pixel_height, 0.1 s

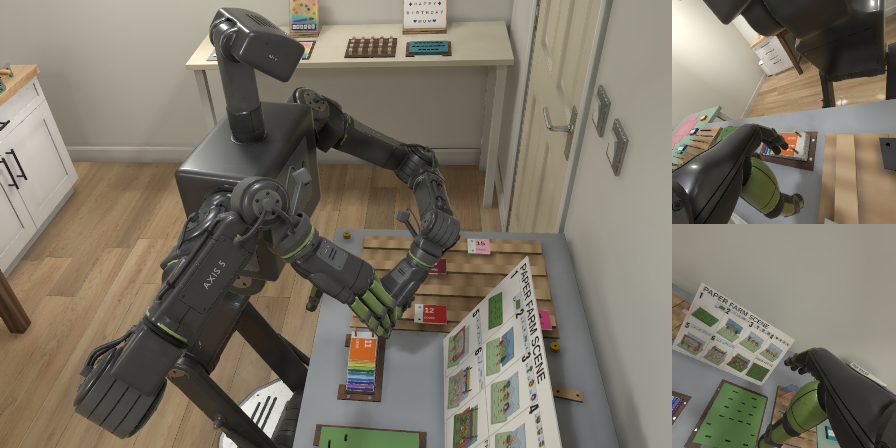R -27 649 601, 0 100 0, 96 0 -30, 96, tips 15 -12 123, 21 106 124, 4 106 125, -13 107 122, -28 104 102. L 52 975 899, -2 100 1, 86 1 51, 65, tips 14 -6 124, 24 -86 126, 6 -87 125, -10 -40 66, -21 -39 60. Base. Camera 1069, -5 63 78, 100 7 0

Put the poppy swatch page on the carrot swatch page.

R349311420500500500500 L401305094500475499500t500500500i500500500m500500500r500500500l500500500 B500500500
